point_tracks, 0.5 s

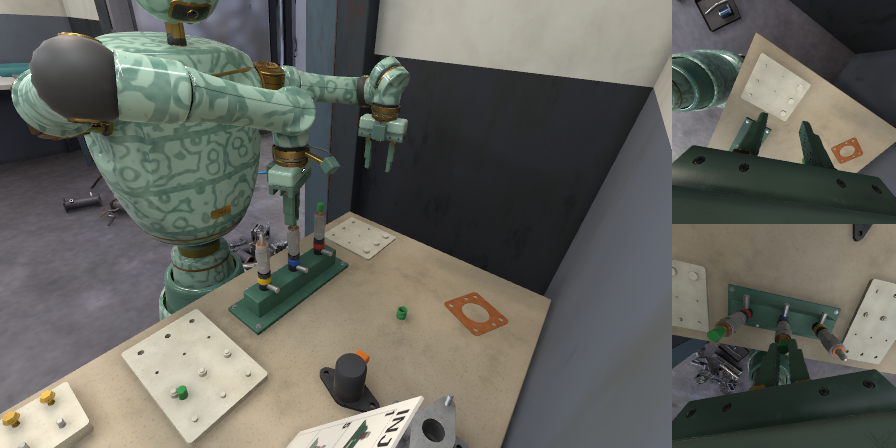R -92 -15 681, -6 85 52, -24 49 -84, 13. L 111 -156 860, -6 85 52, 93 23 -28, 45. Base. Camera 543, 6 -85 -52
0: (290.0, 161.0, 0.619)
1: (293.6, 212.0, 0.695)
2: (287.9, 219.6, 0.668)
10: (383.3, 117.3, 0.798)
11: (389.3, 166.1, 0.851)
12: (365.4, 161.6, 0.869)
base: (0.000, 0.000, 0.000)

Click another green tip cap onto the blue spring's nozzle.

0: (290.0, 160.5, 0.619)
1: (294.8, 210.0, 0.702)
2: (286.6, 221.0, 0.661)
10: (383.1, 117.1, 0.798)
11: (389.1, 166.0, 0.851)
12: (365.2, 161.5, 0.869)
